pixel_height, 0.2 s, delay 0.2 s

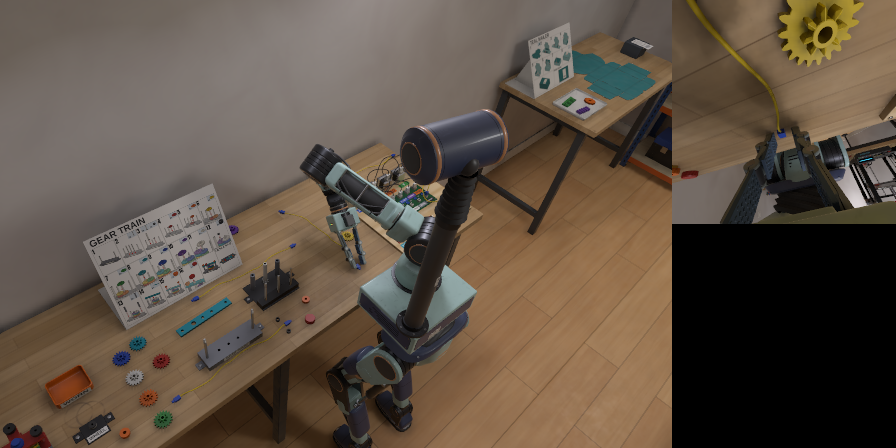R 202 1360 1183, 39 70 -59, 83 1 56, 29. Base. Camera 1384, 7 71 70, 100 -9 0

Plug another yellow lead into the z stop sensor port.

R356261020500500501471 B500500500
